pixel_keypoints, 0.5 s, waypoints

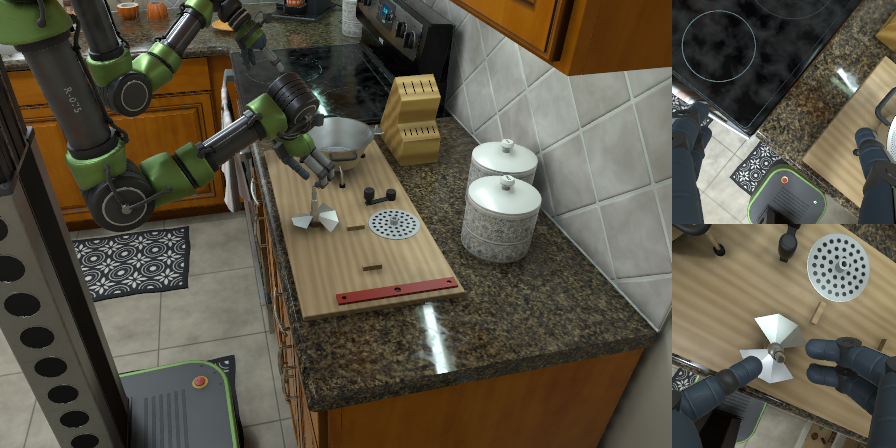R -45 -92 1187, 37 68 64, 69 26 -67, 34, tips 0 -26 130, 12 25 131, -12 25 130. L -187 -421 1499, 29 55 78, 73 40 -55, 126, tips 0 75 145, 12 -74 147, -12 -74 147. Base. Camera 1659, 0 -81 -58

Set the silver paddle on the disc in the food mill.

R457414536474470528485476539t500510500i500490500m500491501 L413215501449279500414259501 B500500500
